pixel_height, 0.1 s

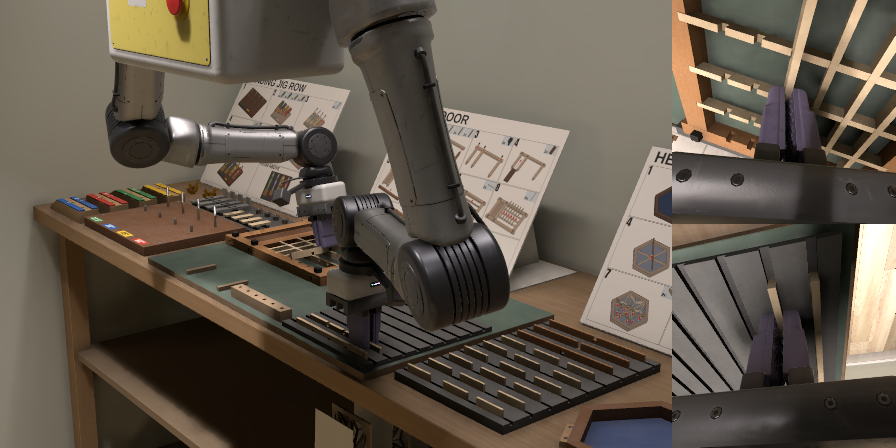R 37 547 1359, 0 100 1, -81 1 -59, 5. L -18 533 1791, 15 96 -22, -58 26 77, 4. Base. Camera 581, 0 27 96, 100 1 0

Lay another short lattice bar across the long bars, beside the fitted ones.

R363335034500500500495 L327240047505502502496 B500500500
